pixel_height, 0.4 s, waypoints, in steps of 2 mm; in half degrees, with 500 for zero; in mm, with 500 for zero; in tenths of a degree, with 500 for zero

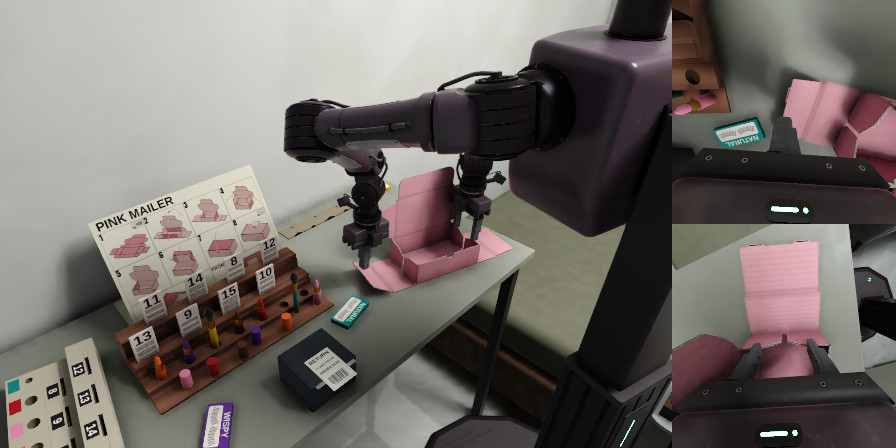R 352 751 1104, 0 100 0, 46 0 -89, 65. L 62 754 960, -3 100 -4, 82 5 57, 0. Base. Camera 1606, -1 55 84, 100 1 0

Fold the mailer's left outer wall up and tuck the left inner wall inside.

R465233422500500500501 L353266421501519500501 B500500500
